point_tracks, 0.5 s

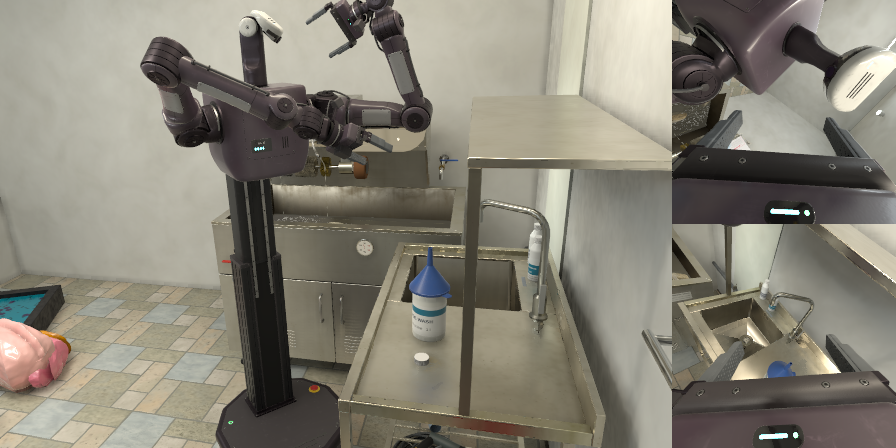R 103 -188 1380, 83 32 46, 52 -17 -83, 110. L -44 -565 1555, -81 35 47, -57 -66 -49, 109. Camera 1656, -5 -94 -34
0: (336.4, 135.7, 1.325)
1: (359.7, 159.8, 1.434)
2: (388.1, 146.1, 1.326)
10: (353.4, 15.5, 1.499)
11: (308.0, 18.4, 1.523)
12: (332.7, 54.2, 1.587)

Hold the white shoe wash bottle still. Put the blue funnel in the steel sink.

0: (334.4, 160.1, 1.348)
1: (364.0, 177.1, 1.450)
2: (385.4, 169.9, 1.329)
10: (342.0, 34.8, 1.447)
11: (300.9, 50.7, 1.460)
12: (313.2, 65.4, 1.510)
